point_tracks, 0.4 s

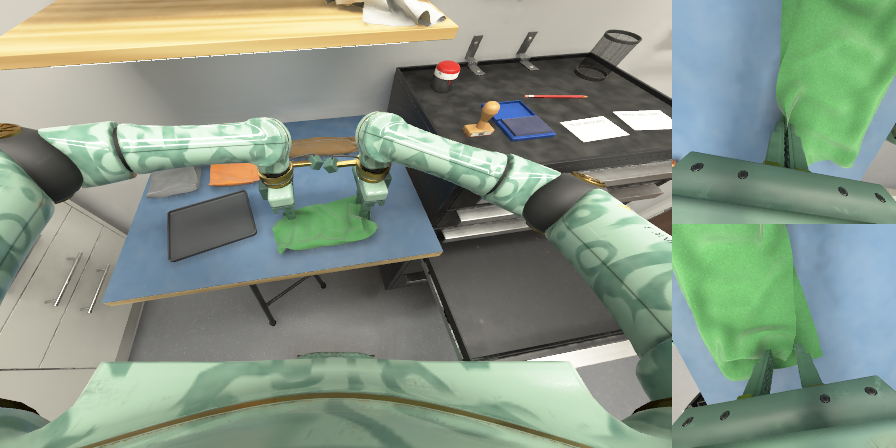R 66 -47 571, -6 51 86, -18 -85 49, 30. L -114 -28 567, 4 56 83, 17 81 -56, 3. Base. Head 0 58. Camera 1301, 0 -53 -85
0: (369.9, 171.5, 0.467)
1: (363.1, 212.8, 0.558)
2: (358.5, 196.8, 0.583)
10: (277.8, 177.5, 0.468)
11: (290.1, 215.7, 0.561)
12: (289.6, 208.6, 0.574)
base: (0.000, 0.000, 0.000)
head: (-0.001, 1.013)

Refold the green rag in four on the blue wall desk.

0: (370.4, 174.1, 0.465)
1: (362.9, 213.2, 0.559)
2: (359.4, 200.9, 0.578)
10: (277.9, 178.6, 0.470)
11: (290.2, 216.8, 0.562)
12: (289.7, 209.3, 0.576)
